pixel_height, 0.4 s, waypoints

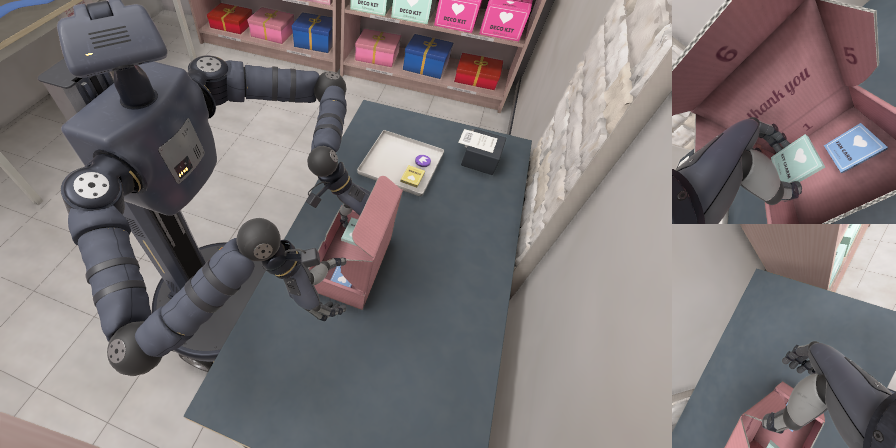R 15 736 399, 68 56 47, -4 67 -74, 81, tips 15 -1 124, 21 95 125, 4 95 125, -13 94 122, -28 95 107. L 69 877 651, 2 100 0, -93 2 37, 50, tips 15 -10 125, 23 -75 125, 6 -75 126, -10 -41 60, -22 -41 54. Base. Camera 987, 1 80 60, 100 -1 0

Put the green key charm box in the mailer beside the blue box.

R338284251500500500499t500500500i500499500m500500500r500499500l500500500 L358234073499500500485t500493500i500503500m500502499r500500500l500500500
